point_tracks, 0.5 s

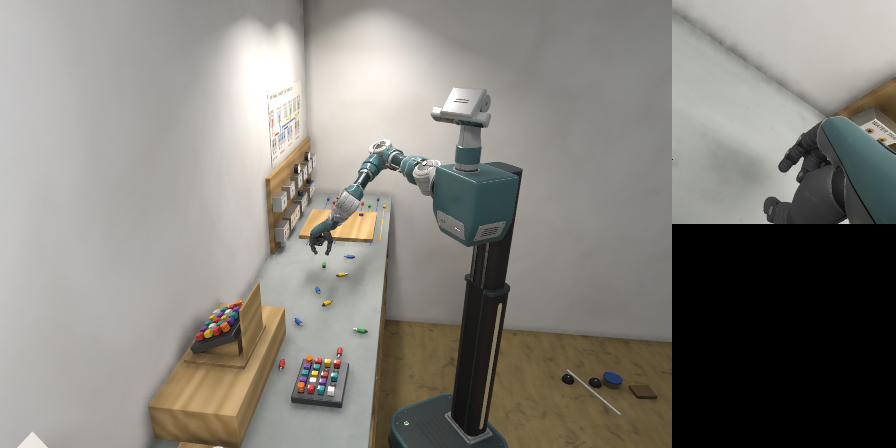R -56 106 1729, 4 93 38, -96 -7 25, 16, tips 15 25 124, 15 69 125, 7 43 74, -10 40 66, -21 39 60. Base. Camera 866, 0 -92 -39
0: (318.8, 221.8, 1.684)
1: (324.9, 251.2, 1.724)
2: (315.9, 250.4, 1.734)
3: (0.015, 0.025, 0.124)
4: (0.015, 0.069, 0.125)
5: (0.007, 0.043, 0.074)
6: (-0.010, 0.040, 0.066)
7: (-0.021, 0.039, 0.060)
base: (0.000, 0.000, 0.000)

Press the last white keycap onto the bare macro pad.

0: (319.2, 209.6, 1.803)
1: (324.5, 237.4, 1.844)
2: (316.2, 236.6, 1.853)
3: (0.015, 0.026, 0.124)
6: (-0.010, 0.040, 0.065)
